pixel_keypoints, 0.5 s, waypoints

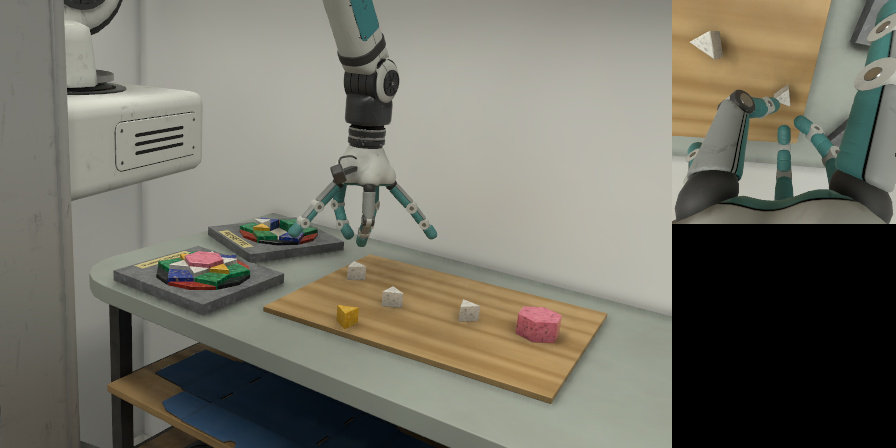R 38 17 1157, -7 96 27, -17 -28 94, 27, tips 0 -22 146, 113 -37 129, 12 17 147, -13 18 146, -113 -37 129. Base. Camera 416, 7 -96 -27

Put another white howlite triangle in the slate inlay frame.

R524450511522559515517547507t500504500i500500500m497496500r503496500l500500500 B500500500
